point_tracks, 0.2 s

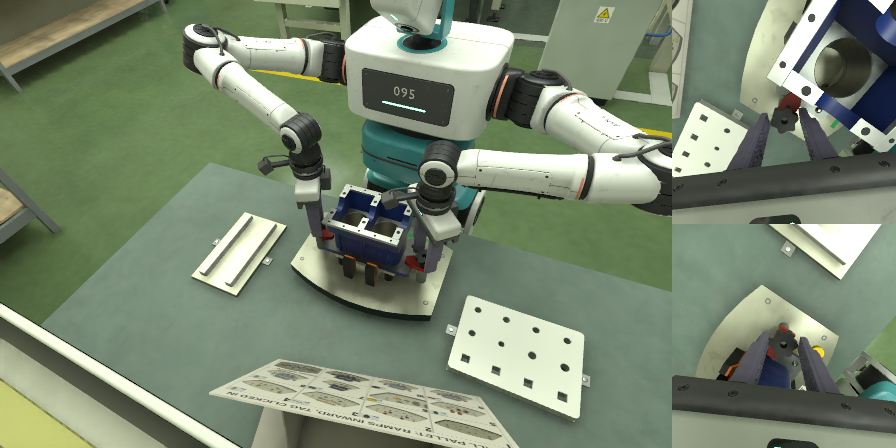R -44 -2 891, 8 66 75, 2 -75 66, 45. L 192 72 799, 8 66 75, -27 -71 65, 46. Base. Camera 796, -8 -66 -75
0: (310.0, 185.9, 0.801)
1: (316.0, 232.6, 0.870)
2: (317.4, 212.3, 0.913)
10: (429.8, 219.3, 0.709)
11: (417.3, 244.7, 0.821)
12: (430.5, 268.1, 0.777)
base: (0.000, 0.000, 0.000)

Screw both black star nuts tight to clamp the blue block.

0: (310.1, 186.1, 0.801)
1: (322.2, 231.5, 0.870)
2: (311.7, 213.6, 0.911)
10: (429.8, 219.2, 0.709)
11: (411.8, 247.6, 0.817)
12: (436.2, 265.0, 0.781)
